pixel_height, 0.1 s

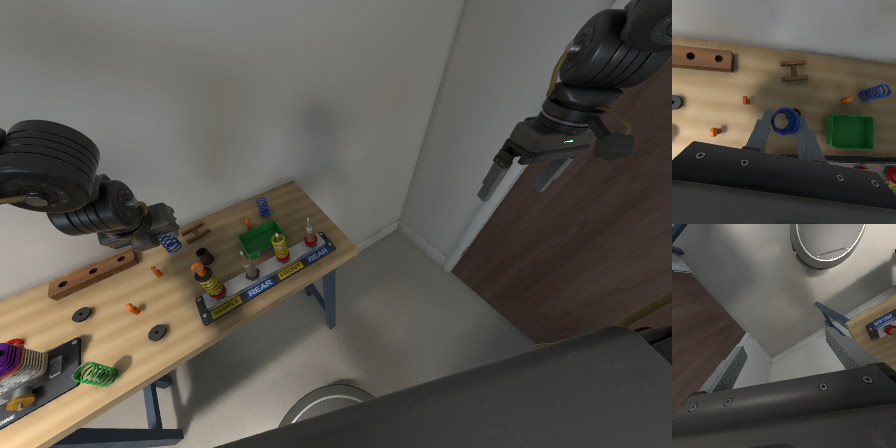R 328 280 334, 0 100 0, -97 0 -23, 110. L -394 417 334, -24 86 44, 89 0 46, 33. Base. Camera 583, 0 75 66, 100 0 0

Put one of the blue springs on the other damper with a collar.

R513187304500500500500 L193226176500500500467 B500500500
